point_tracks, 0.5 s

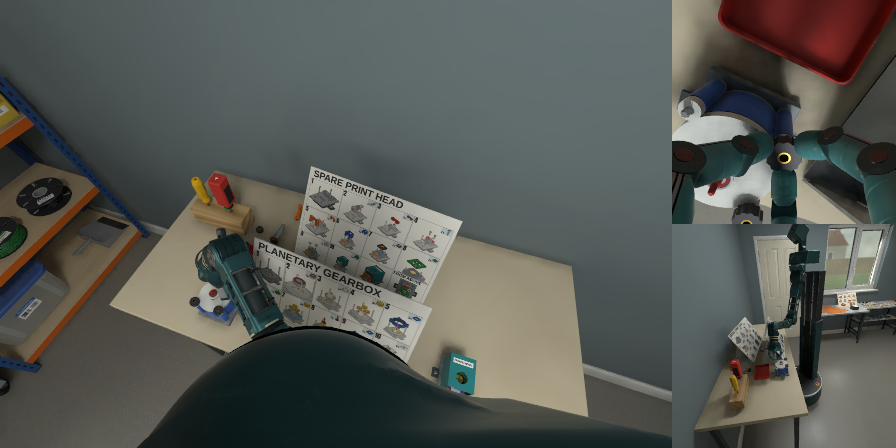R -284 165 816, 0 57 82, 91 33 -23, 18, tips 0 -17 151, 15 9 152, -16 9 151. Base. Camera 861, 0 -56 -83
0: (216.2, 263.4, 0.718)
1: (224.7, 280.9, 0.821)
2: (236.5, 286.3, 0.812)
3: (0.000, -0.017, 0.151)
4: (0.015, 0.009, 0.152)
5: (-0.016, 0.009, 0.151)
base: (0.000, 0.000, 0.000)

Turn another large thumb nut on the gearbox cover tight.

0: (215.8, 263.6, 0.715)
1: (227.4, 281.1, 0.819)
2: (233.2, 286.1, 0.810)
3: (0.000, 0.007, 0.137)
4: (-0.015, -0.009, 0.129)
5: (0.015, -0.009, 0.128)
